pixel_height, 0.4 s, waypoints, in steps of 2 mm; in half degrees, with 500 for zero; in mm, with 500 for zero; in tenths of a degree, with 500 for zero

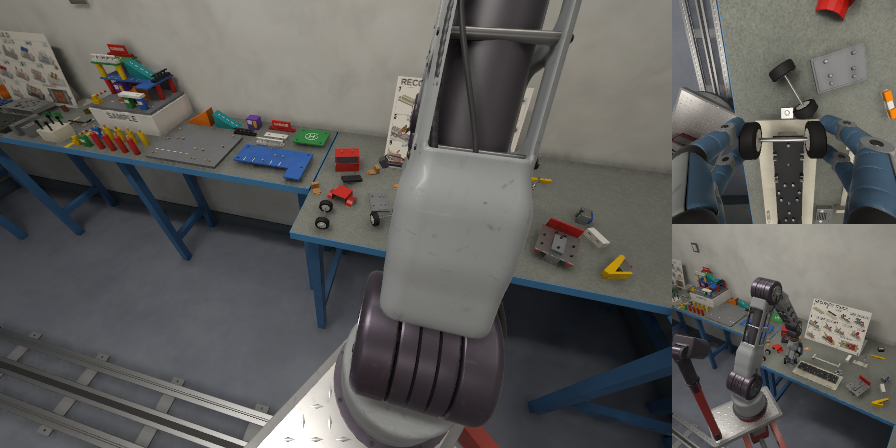R 190 505 538, -1 100 0, 25 0 97, 83, tips 18 -51 147, 18 48 147, -18 48 147, -18 -51 146. Base. Camera 1400, 0 73 68, 100 0 0

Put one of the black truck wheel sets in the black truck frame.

R428208443500500499485t500518499i500471497m500472497r500531497 B500500500
